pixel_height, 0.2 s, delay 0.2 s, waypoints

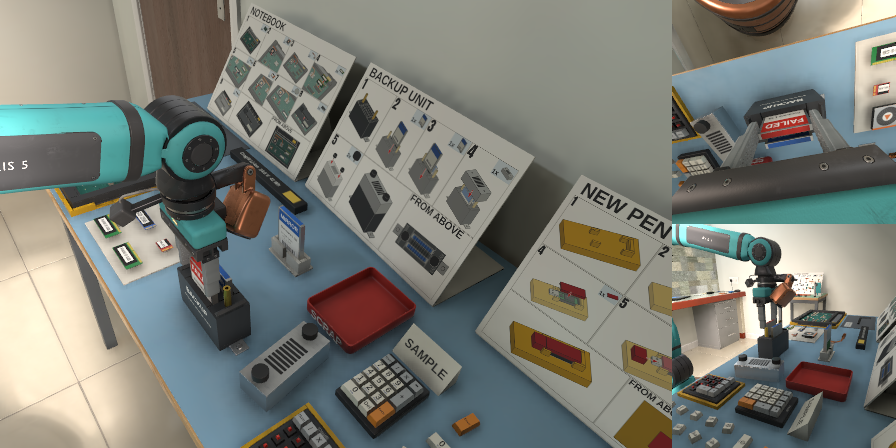R -163 535 533, 0 100 0, -63 0 78, 69. Camera 651, 5 63 78, 100 -8 0

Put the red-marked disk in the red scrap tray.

R193236182500500500490
